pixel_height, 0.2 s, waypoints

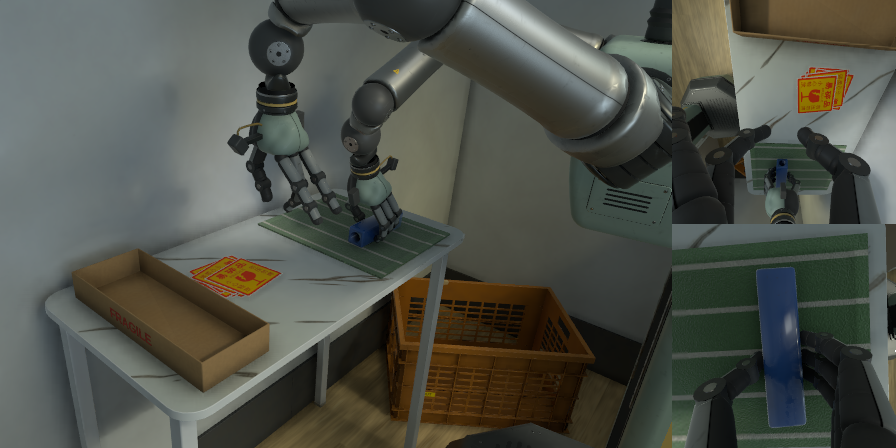R 112 483 1061, 21 94 28, 79 1 -62, 35, tips 0 -28 144, 23 24 146, 0 24 146, -23 24 146. L -73 322 798, 2 100 10, -78 -5 63, 30, tips 0 25 145, 23 -103 129, 0 -23 147, -23 -101 130. Base. Camera 516, 3 41 91, 100 -6 0

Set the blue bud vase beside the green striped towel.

R372225033500500500486t500502500i500499500m500499500r500499500 L277197194500500500501t500500500i500499500m500500500r500498499 B500500500
